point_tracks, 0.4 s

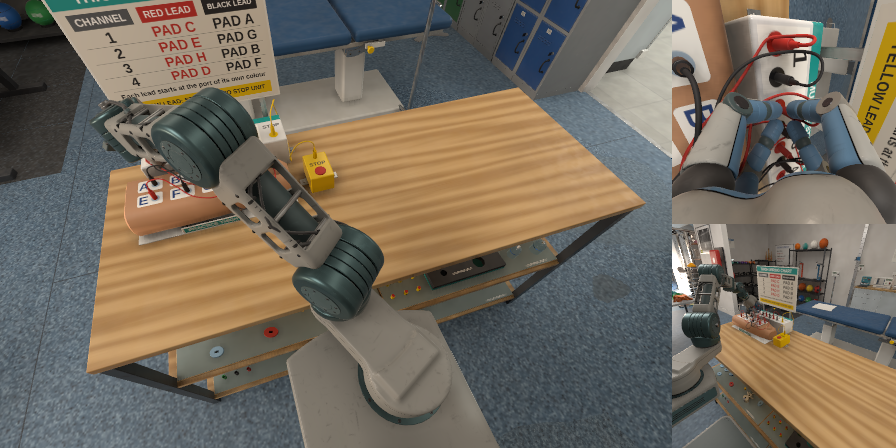R -424 -201 825, -20 -7 98, 52 -85 5, 15, tips 0 -16 156, 17 0 156, 0 18 156, -14 0 155. Base. Head -18 56. Camera 1527, 0 -56 -83
0: (158.6, 137.8, 0.708)
1: (170.7, 152.5, 0.824)
2: (178.0, 141.2, 0.826)
3: (0.000, -0.016, 0.156)
4: (0.017, 0.000, 0.156)
5: (0.000, 0.018, 0.156)
6: (-0.014, 0.000, 0.155)
base: (0.000, 0.000, 0.000)
head: (-0.316, 0.975)

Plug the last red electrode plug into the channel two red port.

0: (160.0, 138.6, 0.712)
1: (173.4, 150.3, 0.828)
2: (177.5, 143.9, 0.829)
3: (0.000, -0.015, 0.155)
4: (0.014, 0.000, 0.154)
5: (0.000, 0.013, 0.154)
6: (-0.013, 0.000, 0.155)
head: (-0.314, 0.974)
